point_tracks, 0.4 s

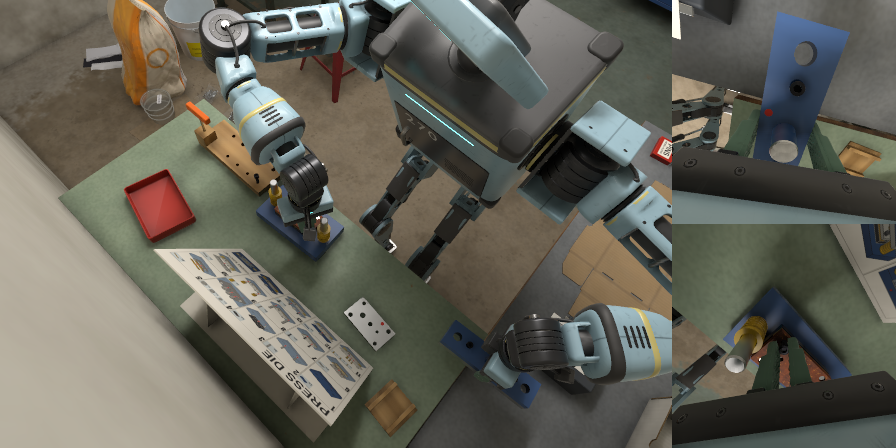R -69 3 955, -4 43 90, -93 30 -19, 12. L 312 284 827, -5 45 89, -63 68 -38, 56. Base. Camera 938, 4 -44 -89
0: (304.3, 199.5, 0.848)
1: (311.9, 222.3, 0.959)
2: (299.1, 226.4, 0.952)
10: (514.2, 352.3, 0.720)
11: (478.7, 377.2, 0.813)
12: (497.0, 347.2, 0.842)
base: (0.000, 0.000, 0.000)

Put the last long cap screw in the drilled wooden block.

0: (301.4, 180.5, 0.792)
1: (309.4, 210.7, 0.898)
2: (297.2, 207.7, 0.901)
10: (516.3, 350.5, 0.712)
11: (481.4, 373.9, 0.807)
12: (497.4, 347.7, 0.832)
